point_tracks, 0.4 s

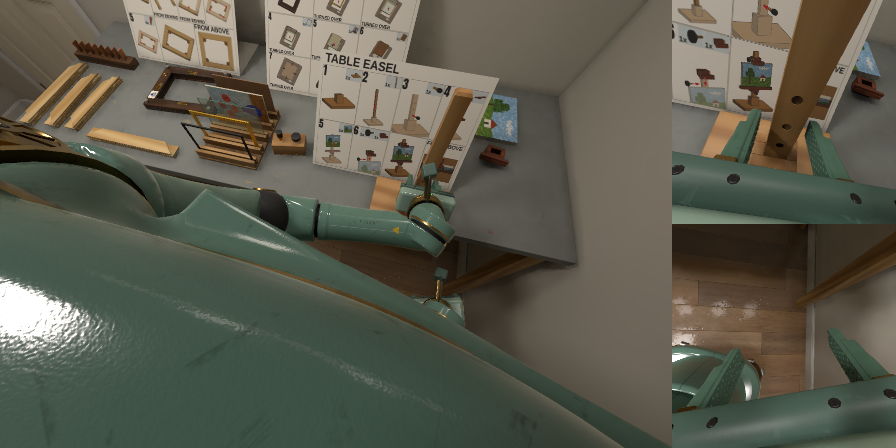R 259 197 699, 31 3 95, 94 -13 -31, 92. L 208 -99 638, 22 -55 81, 97 23 -11, 49. Base. Head 30 66. Camera 1482, 0 -40 -91
0: (435.3, 310.7, 0.585)
1: (411.3, 298.7, 0.716)
2: (456.3, 297.0, 0.681)
10: (423.9, 206.4, 0.541)
11: (435.8, 184.8, 0.634)
12: (407.0, 178.7, 0.642)
base: (0.000, 0.000, 0.000)
head: (0.519, 1.155)

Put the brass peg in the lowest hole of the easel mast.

10: (424.1, 217.2, 0.506)
11: (436.7, 192.9, 0.600)
12: (406.2, 186.4, 0.607)
